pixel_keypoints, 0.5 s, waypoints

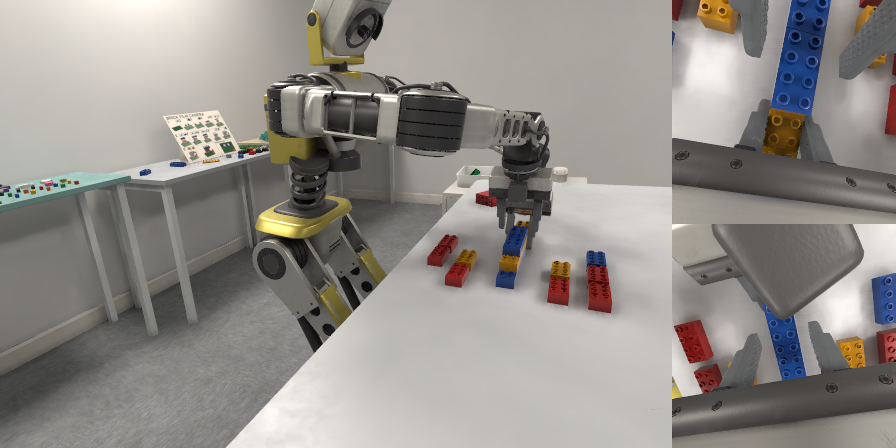R 384 -1 858, 20 83 52, 86 10 -49, 54. L 409 41 914, -22 96 -18, -86 -10 49, 31. Base. Camera 373, -7 -95 -31

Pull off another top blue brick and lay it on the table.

R681438511661509510698515510 L688451500675525492685526508 B500500500
